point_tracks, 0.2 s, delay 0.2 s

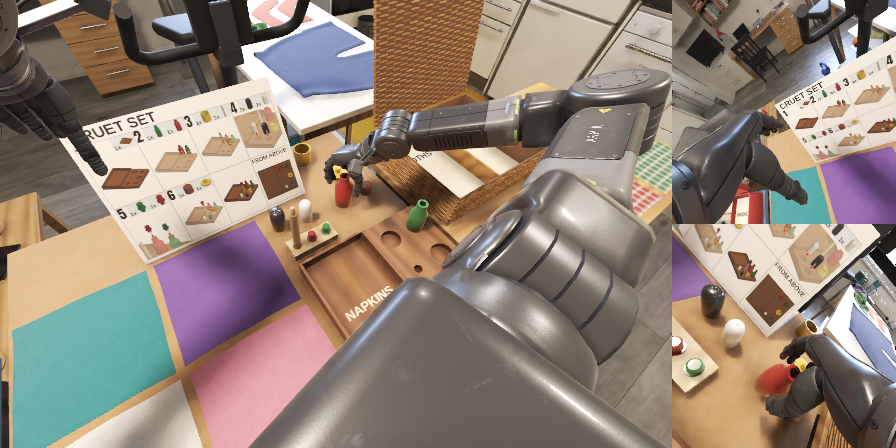R 20 -100 748, -3 60 80, -77 -52 37, 65, tips 15 7 125, 24 86 125, 7 87 125, -10 40 66, -21 40 59. L -346 -107 396, -3 60 80, 72 57 -40, 96, tips 15 12 123, 21 -106 124, 4 -106 125, -13 -107 122, -28 -104 102. Base. Head -46 52. Camera 609, 3 -60 -80
0: (345.5, 146.1, 0.652)
1: (356.1, 192.0, 0.732)
2: (330.1, 176.3, 0.763)
3: (0.015, 0.007, 0.125)
4: (0.024, 0.086, 0.125)
5: (0.007, 0.087, 0.125)
6: (-0.010, 0.040, 0.066)
7: (-0.021, 0.040, 0.059)
10: (2.3, 49.4, 0.300)
11: (97.0, 165.3, 0.372)
12: (65.6, 125.9, 0.419)
13: (0.015, 0.012, 0.123)
14: (0.021, -0.106, 0.124)
15: (0.004, -0.106, 0.125)
16: (-0.013, -0.107, 0.122)
17: (-0.028, -0.104, 0.102)
base: (0.000, 0.000, 0.000)
head: (-0.801, 0.899)

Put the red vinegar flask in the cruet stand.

0: (345.3, 151.6, 0.664)
1: (353.4, 194.7, 0.747)
2: (332.4, 181.7, 0.773)
3: (0.015, 0.014, 0.125)
4: (0.023, 0.082, 0.125)
5: (0.007, 0.082, 0.125)
7: (-0.022, 0.040, 0.059)
10: (2.1, 49.5, 0.300)
11: (96.8, 165.4, 0.372)
12: (65.5, 126.0, 0.419)
